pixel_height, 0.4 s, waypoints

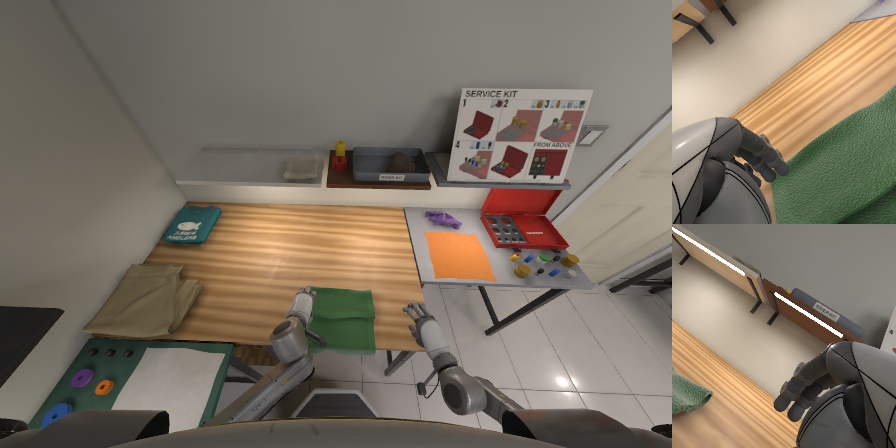R 247 775 264, -16 74 65, -16 -67 72, 46, tips 14 20 134, 25 82 135, 6 82 135, -11 83 131. L -93 797 302, 2 98 19, -8 19 -98, 84, tips 10 0 134, 24 -98 135, 7 -102 135, -12 -102 131. Base. Head 0 48. Camera 847, 0 75 67, 100 0 0

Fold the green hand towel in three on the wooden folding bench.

R398316076488508497487t500503500i500493500m500493500r500493501 L309310050500500500470t503485500i500517500m500518500r500517500 B500500500
